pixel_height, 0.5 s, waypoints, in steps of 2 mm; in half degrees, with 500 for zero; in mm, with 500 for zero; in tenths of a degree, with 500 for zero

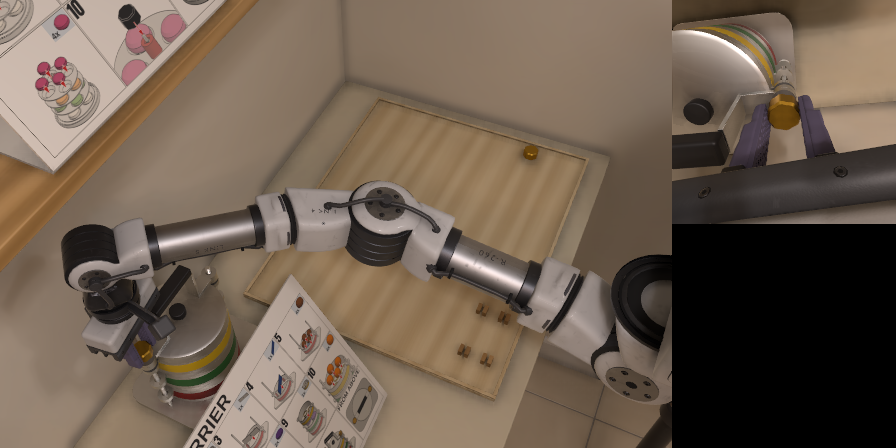R -329 899 507, 0 100 0, -33 0 -94, 28. Base. Camera 1954, -4 78 63, 100 5 0

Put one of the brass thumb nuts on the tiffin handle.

R141350525500500500473 B500500500
